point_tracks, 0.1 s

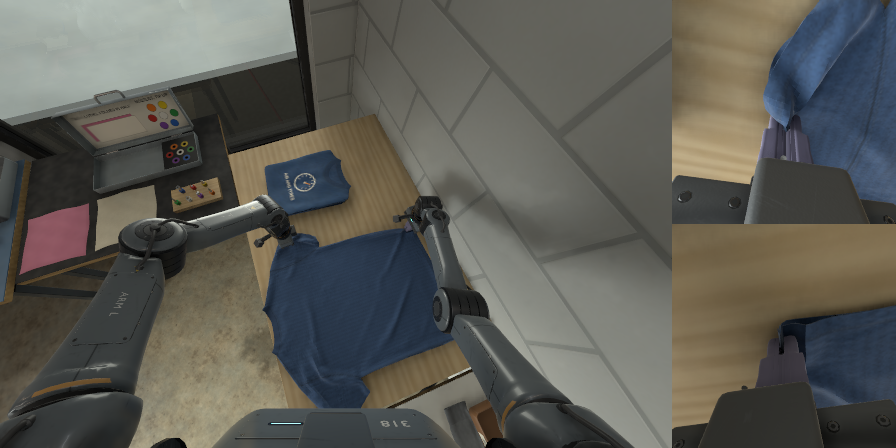R 306 14 966, -1 35 94, 35 88 -33, 3. L -191 70 931, 0 35 94, 34 88 -33, 4. Base. Head 0 69. Camera 925, 0 -36 -93
0: (417.7, 215.4, 0.854)
1: (406.7, 224.0, 0.970)
2: (409.1, 228.8, 0.963)
10: (281.2, 230.9, 0.818)
11: (288.4, 242.9, 0.927)
12: (286.8, 237.5, 0.935)
base: (0.000, 0.000, 0.000)
head: (0.000, 1.199)

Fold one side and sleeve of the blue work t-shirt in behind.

0: (419.3, 216.0, 0.842)
1: (407.8, 224.1, 0.959)
2: (409.9, 228.4, 0.953)
10: (280.1, 231.1, 0.791)
11: (287.4, 242.3, 0.902)
12: (285.9, 237.4, 0.908)
